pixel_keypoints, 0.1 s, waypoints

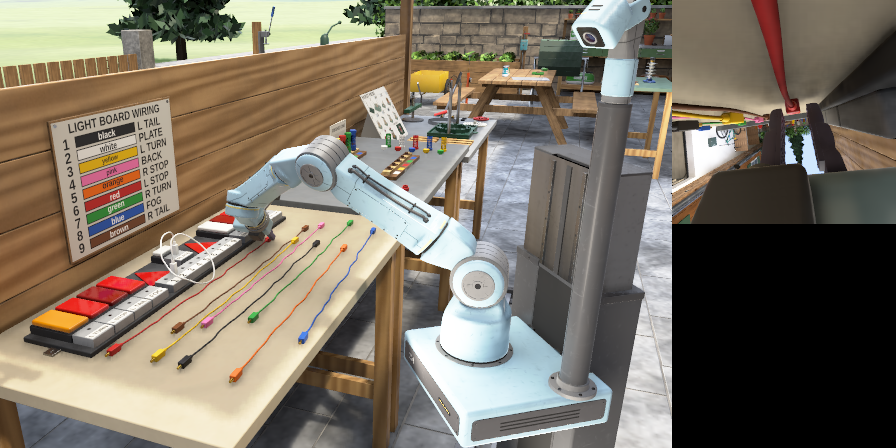R -187 34 1699, 27 44 86, -93 -11 35, 22. Base. Camera 1460, 0 -94 -33

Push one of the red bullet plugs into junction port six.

R417489503436519505430517500 B500500500
